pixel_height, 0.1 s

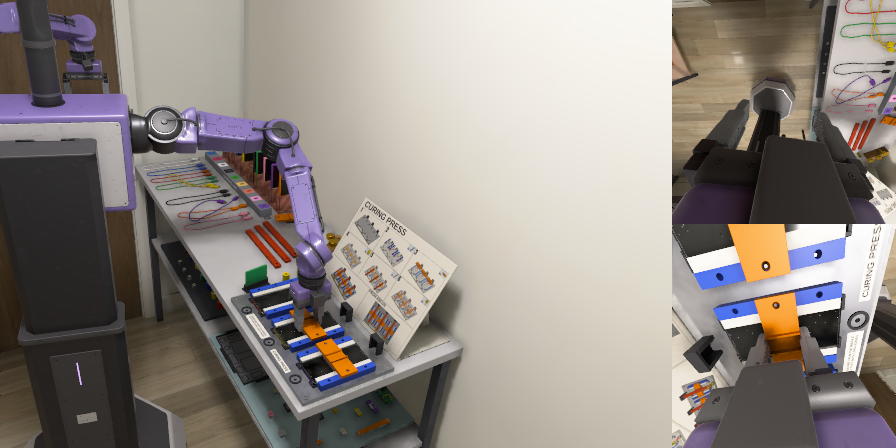R 7 895 1109, 0 100 0, -86 0 -51, 43. L -719 549 1672, 0 100 0, 95 0 32, 94. Base. Camera 923, 4 48 88, 100 -9 0

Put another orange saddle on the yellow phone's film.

R307321027500500500510 L088100374 B500500500
